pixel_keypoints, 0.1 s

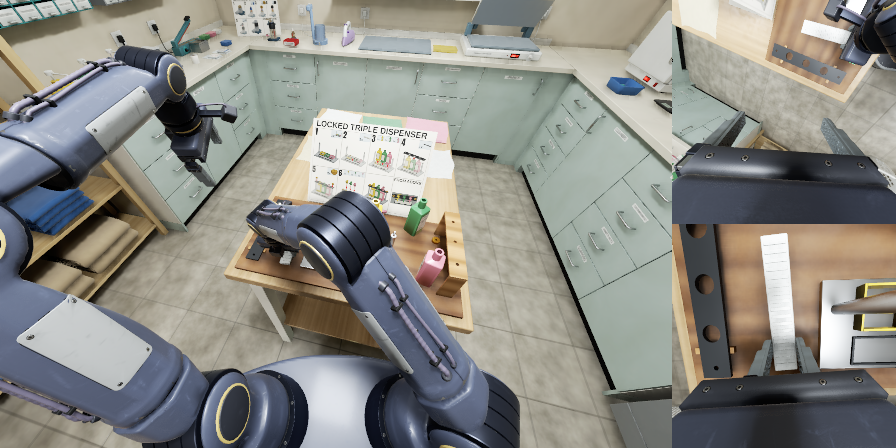R -152 87 760, 4 45 89, 99 13 -11, 33. L -295 -153 578, -7 33 94, 2 94 -33, 110. Base. Camera 673, 0 -64 -77

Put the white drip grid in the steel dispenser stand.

R442513463449536467455536472 L352350500 B500500500
